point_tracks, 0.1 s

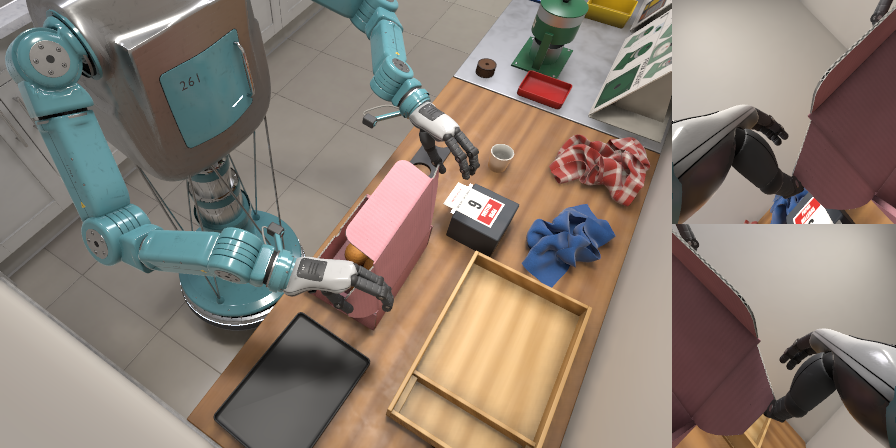R 50 125 753, 61 57 55, 75 -21 -62, 62, tips 9 8 124, 21 85 125, 4 84 125. L 229 -105 910, 40 84 37, -48 -15 86, 61, tips 9 -8 124, 21 -84 126, 5 -84 125. Base. Camera 909, -1 -57 -82
0: (319.0, 261.6, 0.687)
1: (346.4, 303.1, 0.778)
2: (386.5, 297.7, 0.728)
3: (0.009, 0.008, 0.124)
4: (0.021, 0.085, 0.125)
5: (0.004, 0.084, 0.125)
10: (431.8, 112.7, 0.866)
11: (438.0, 168.4, 0.945)
12: (467.0, 170.4, 0.875)
13: (0.009, -0.008, 0.124)
14: (0.021, -0.084, 0.126)
15: (0.005, -0.084, 0.125)
base: (0.000, 0.000, 0.000)

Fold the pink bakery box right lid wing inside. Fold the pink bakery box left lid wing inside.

0: (315.7, 255.0, 0.699)
1: (344.3, 294.8, 0.791)
2: (382.5, 287.9, 0.742)
3: (0.019, 0.010, 0.125)
4: (0.021, 0.084, 0.125)
10: (423.6, 114.3, 0.868)
11: (429.6, 170.6, 0.945)
12: (456.7, 173.2, 0.876)
13: (0.019, -0.009, 0.125)
15: (0.004, -0.084, 0.125)
